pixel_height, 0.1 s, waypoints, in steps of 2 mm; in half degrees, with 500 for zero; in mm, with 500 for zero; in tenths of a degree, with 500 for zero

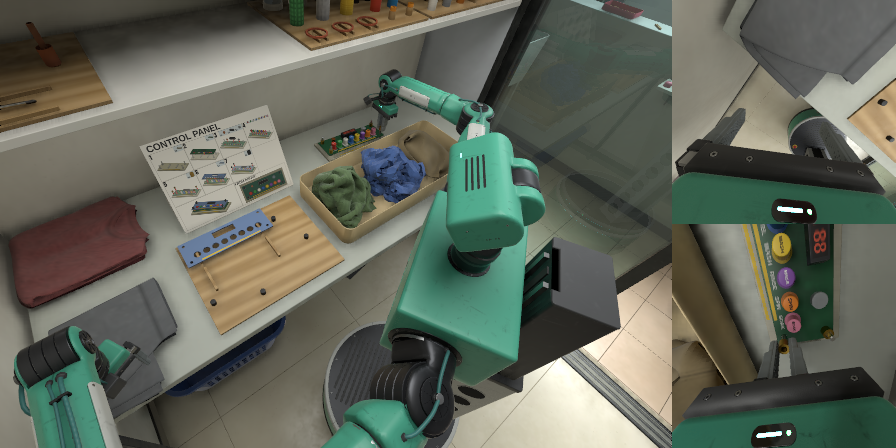R 253 840 1214, 1 100 0, -55 0 84, 15. L -379 731 141, -1 100 0, 41 0 91, 110. Base. Camera 1752, 5 78 62, 100 -6 0

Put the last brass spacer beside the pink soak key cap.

R379130445500500500485 L120388511500500499500
